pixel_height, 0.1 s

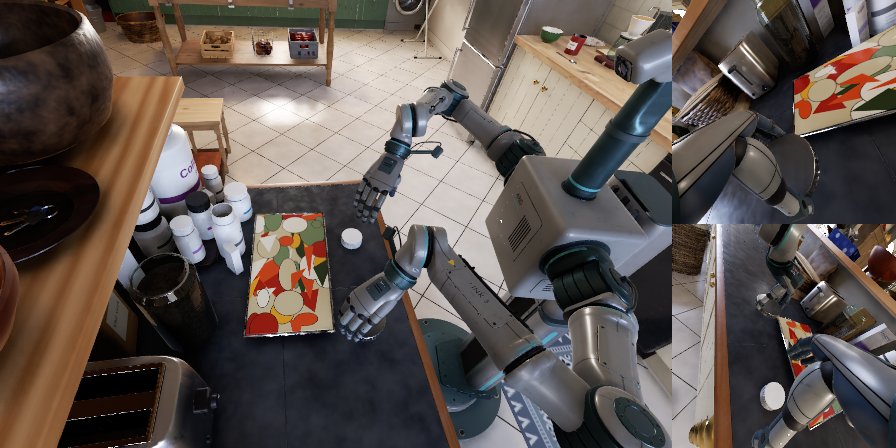R 153 577 600, -1 100 0, -56 0 -83, 93, tips 15 -16 119, 21 109 115, 4 111 120, -13 111 116, -29 107 94. L 95 646 330, 0 100 0, 86 1 51, 88, tips 16 8 122, 21 -95 121, 4 -96 123, -13 -93 119, -28 -89 104. Camera 717, 5 73 68, 100 -6 0

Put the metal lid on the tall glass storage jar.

R380206140t500500500i500500500m500500500l500500500 L369299066501510499485t499484502i500507501m501506500r500502500l500500500
